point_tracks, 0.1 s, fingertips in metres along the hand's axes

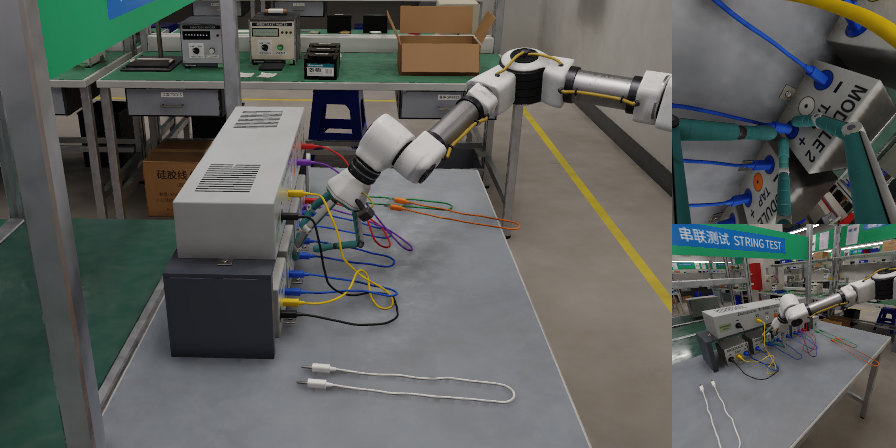R -69 60 1475, -56 75 35, -82 -53 -19, 24, tips 0 -16 168, 17 9 199, -18 10 199. Base. Camera 1460, 0 -92 -40
0: (334.3, 207.6, 1.432)
1: (309.8, 258.6, 1.479)
2: (291.5, 247.0, 1.471)
3 thumb: (0.000, -0.016, 0.168)
4 index: (0.017, 0.009, 0.199)
5 middle: (-0.018, 0.010, 0.199)
base: (0.000, 0.000, 0.000)

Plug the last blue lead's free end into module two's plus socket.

0: (336.7, 208.1, 1.433)
1: (312.3, 259.1, 1.479)
2: (293.5, 247.3, 1.471)
4 index: (0.016, 0.014, 0.199)
5 middle: (-0.017, 0.010, 0.199)
